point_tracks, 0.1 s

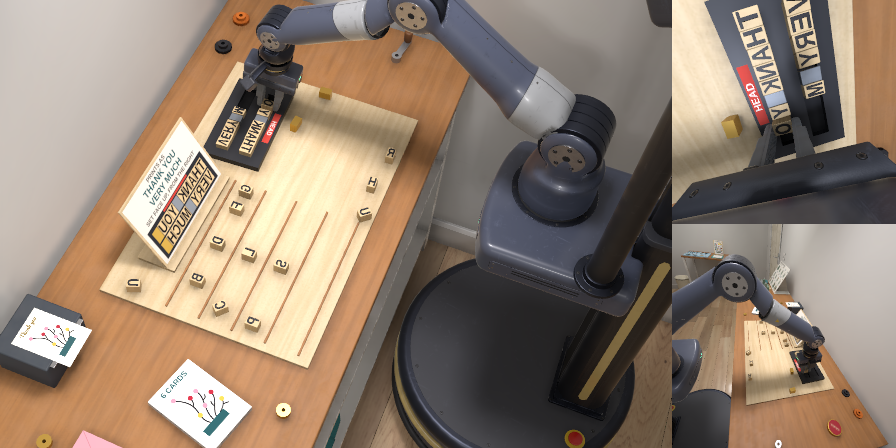R -140 -255 2041, -14 51 85, -94 -34 5, 24. Base. Camera 1617, 4 -55 -84
0: (273.2, 63.0, 1.939)
1: (278.0, 104.1, 2.040)
2: (258.1, 97.0, 2.042)
base: (0.000, 0.000, 0.000)

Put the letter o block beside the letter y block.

0: (268.3, 63.8, 1.944)
1: (275.1, 104.9, 2.042)
2: (259.2, 100.0, 2.046)
